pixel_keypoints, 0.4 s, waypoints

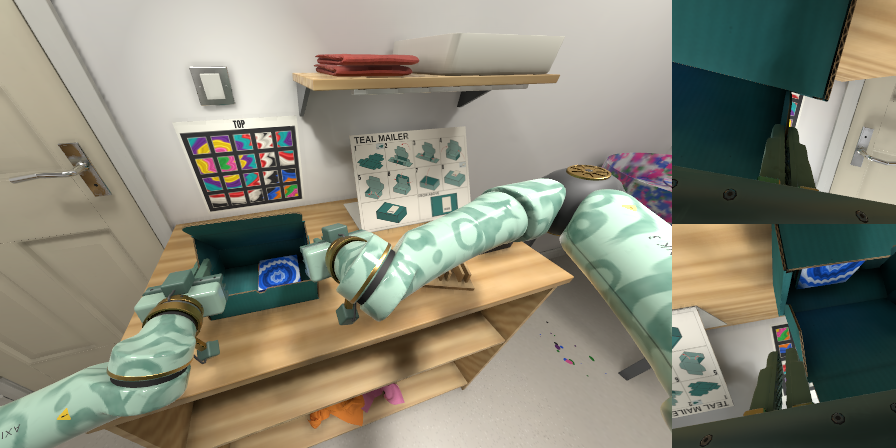R -28 37 444, -35 -10 93, -92 25 -31, 6. L -263 84 444, -25 -39 89, -97 16 -20, 2. Base. Head -15 36. Camera 446, 0 -81 -59

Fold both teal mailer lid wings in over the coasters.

R524471478496483478483491462 L345627512362564512371561509 B500500500
